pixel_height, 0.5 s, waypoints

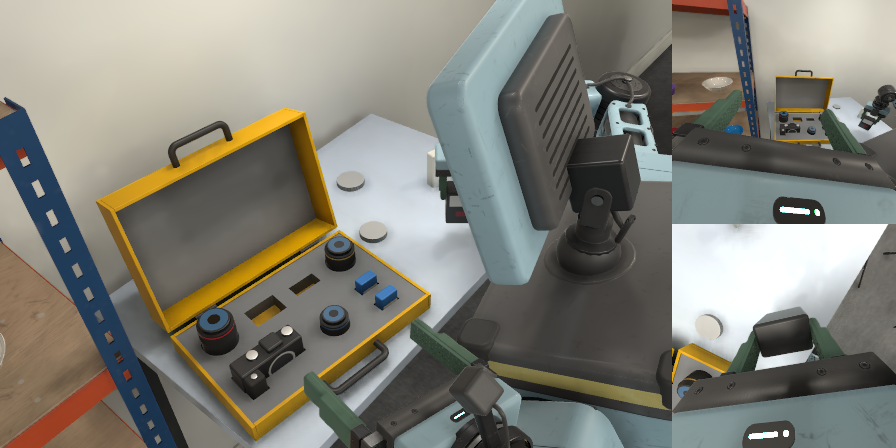R 187 835 1056, 2 98 20, 100 0 -9, 65. L -8 472 365, -60 9 80, 80 17 58, 110. Base. Camera 961, -6 65 76, 100 8 0

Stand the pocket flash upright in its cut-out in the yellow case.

R421204157500479500490 L370360488500500500500 B500500500
